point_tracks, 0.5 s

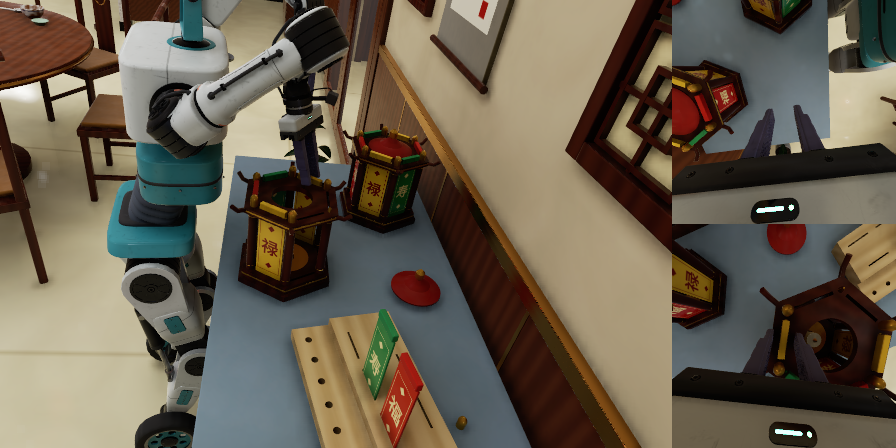R -64 -119 1187, 12 86 49, -43 49 -76, 36. L -103 -332 1328, -14 81 57, -99 -6 -16, 35. Base. Camera 834, 15 -81 -57
0: (302.0, 129.3, 1.128)
1: (314.7, 170.9, 1.208)
2: (304.0, 180.2, 1.166)
10: (302.7, 60.8, 1.259)
11: (288.5, 103.0, 1.323)
12: (308.0, 105.0, 1.332)
base: (0.000, 0.000, 0.000)

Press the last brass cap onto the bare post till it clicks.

0: (311.0, 114.7, 1.081)
1: (324.1, 159.1, 1.160)
2: (313.0, 168.3, 1.118)
